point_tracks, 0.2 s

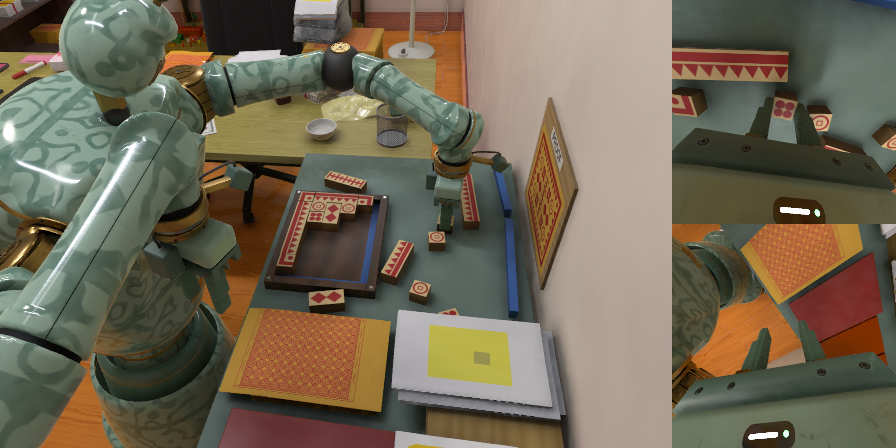R -161 88 614, 6 74 67, 87 29 -40, 39. L 224 -12 1001, 7 74 67, -29 66 -69, 30. Base. Camera 1511, -6 -73 -68
0: (179.1, 222.1, 0.534)
1: (187.5, 285.7, 0.626)
2: (223.9, 302.3, 0.602)
10: (451.0, 168.7, 0.920)
11: (443.9, 225.0, 0.984)
12: (447.2, 209.0, 1.018)
base: (0.000, 0.000, 0.000)

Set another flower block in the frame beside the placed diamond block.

0: (179.2, 221.9, 0.534)
1: (187.5, 285.6, 0.626)
2: (223.9, 302.2, 0.602)
10: (451.2, 169.0, 0.921)
11: (445.2, 220.4, 0.994)
12: (446.5, 213.9, 1.008)
